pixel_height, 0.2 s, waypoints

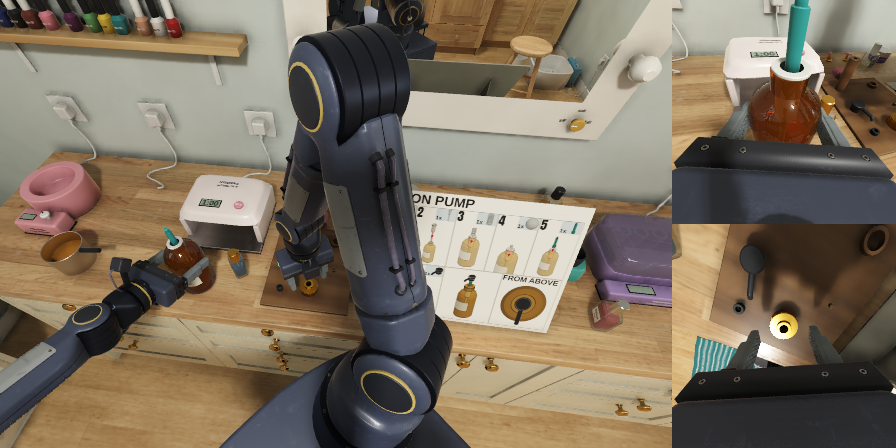R -64 685 362, 0 100 0, 91 0 41, 64. L -337 646 397, 37 34 87, 92 0 -39, 78. Base. Head -42 53. Camera 749, 0 80 60, 100 0 0

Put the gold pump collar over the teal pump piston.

R307279057 L187256103500500500494 B500500500
